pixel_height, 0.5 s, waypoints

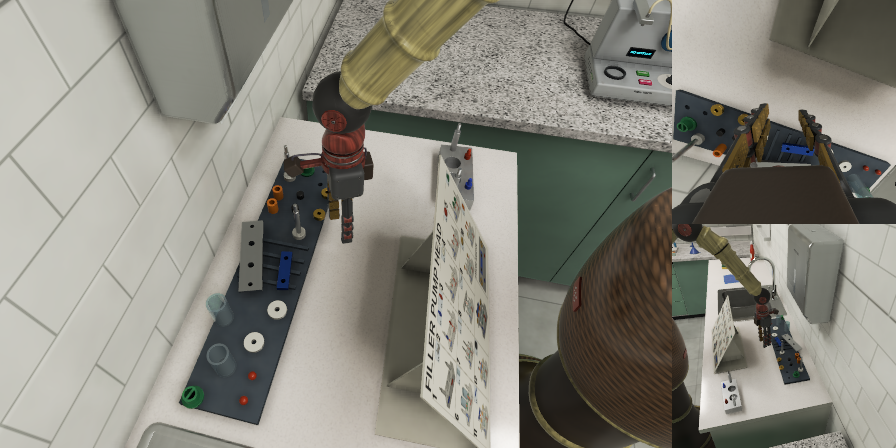R 7 662 491, 1 100 1, 17 0 -98, 47. Base. Camera 779, -1 81 59, 100 1 0

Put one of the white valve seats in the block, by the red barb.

R272306079499470501500 B500500500
